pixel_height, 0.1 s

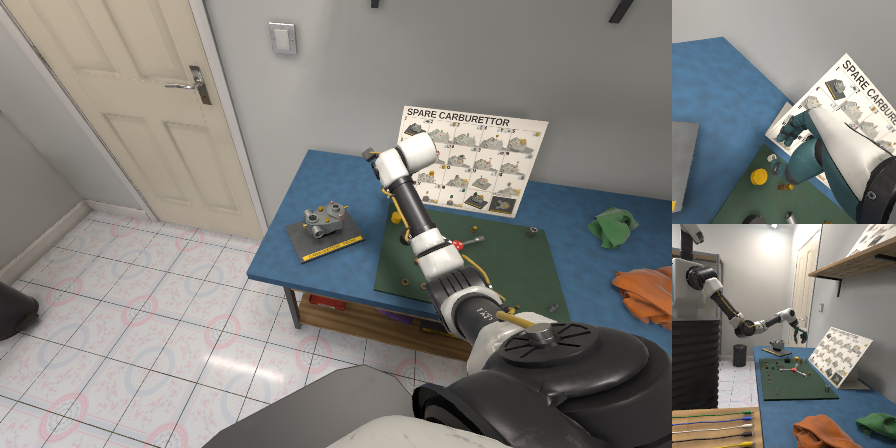R 173 553 625, 1 100 4, 10 -4 99, 28, tips 15 24 124, 23 67 125, 6 67 124, -10 40 65, -21 40 59. Base. Head -26 49. Camera 694, 0 76 65, 100 0 0

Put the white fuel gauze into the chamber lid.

R402185116501469501499t500505500i500500500m500500500r500501501l500500501 E501500
